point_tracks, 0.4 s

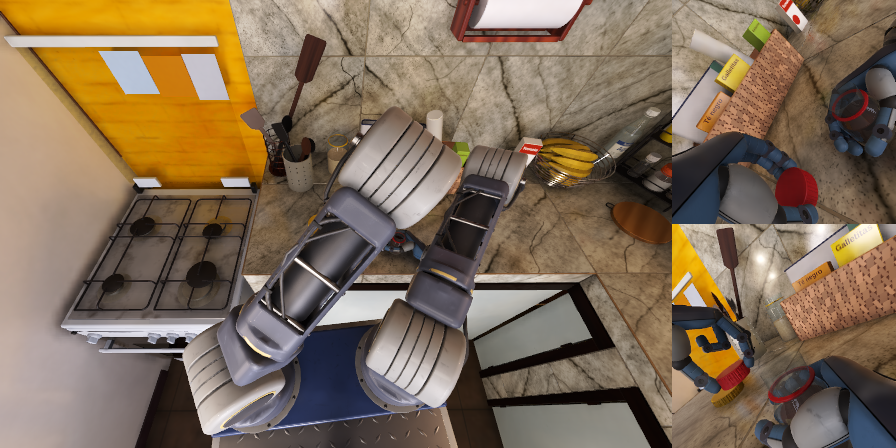R 158 58 824, -98 13 14, -2 -81 58, 12, tips 13 23 104, 18 52 104, 4 44 104, -11 49 102. L 93 9 805, 3 54 84, -52 73 -45, 33, tips 13 -15 104, 20 -60 105, 5 -61 105, -9 -35 47. Camera 742, 0 -58 -81
0: (425.1, 236.9, 0.807)
1: (386.2, 246.0, 0.814)
2: (384.8, 237.1, 0.833)
3: (0.013, 0.023, 0.104)
4: (0.018, 0.052, 0.104)
5: (0.004, 0.044, 0.104)
6: (-0.011, 0.049, 0.102)
10: (368.5, 202.3, 0.704)
11: (361.3, 232.5, 0.794)
12: (369.4, 219.8, 0.817)
13: (0.013, -0.015, 0.104)
14: (0.020, -0.060, 0.105)
15: (0.005, -0.061, 0.105)
16: (-0.009, -0.035, 0.047)

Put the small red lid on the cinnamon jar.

0: (425.1, 237.0, 0.807)
1: (385.9, 244.3, 0.818)
2: (385.1, 238.8, 0.830)
3: (0.014, 0.036, 0.101)
4: (0.017, 0.046, 0.103)
5: (0.004, 0.041, 0.103)
6: (-0.010, 0.043, 0.100)
10: (395.9, 202.0, 0.659)
11: (387.4, 229.8, 0.757)
12: (393.2, 219.4, 0.772)
13: (0.014, -0.033, 0.100)
14: (0.019, -0.051, 0.103)
15: (0.005, -0.052, 0.102)
